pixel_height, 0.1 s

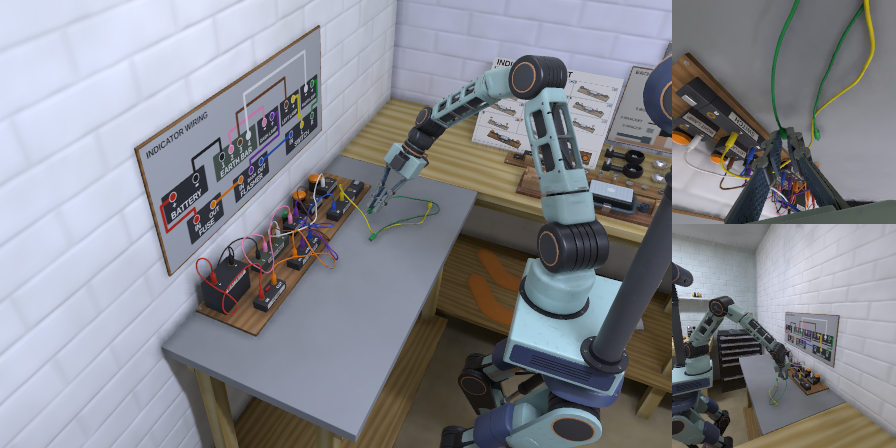R 115 945 1248, -51 84 -20, 70 27 -66, 11. Base. Camera 1009, 0 63 77, 100 0 0

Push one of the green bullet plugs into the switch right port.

R376199070515487498489 B500500500
